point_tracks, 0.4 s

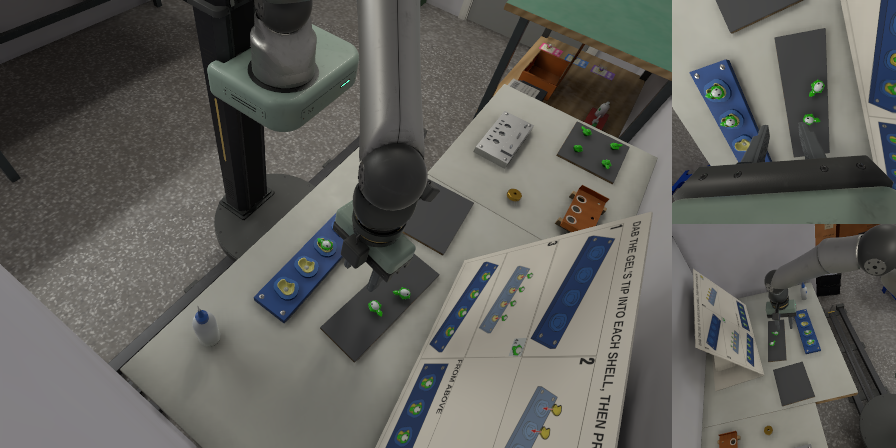R 41 74 659, -10 57 81, 66 65 -38, 42. Base. Camera 636, 10 -58 -81
0: (375.0, 227.0, 0.562)
1: (348.1, 257.2, 0.671)
2: (375.1, 284.6, 0.648)
base: (0.000, 0.000, 0.000)

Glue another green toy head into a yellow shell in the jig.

0: (395.9, 256.9, 0.552)
1: (367.8, 281.3, 0.664)
2: (390.6, 313.5, 0.636)
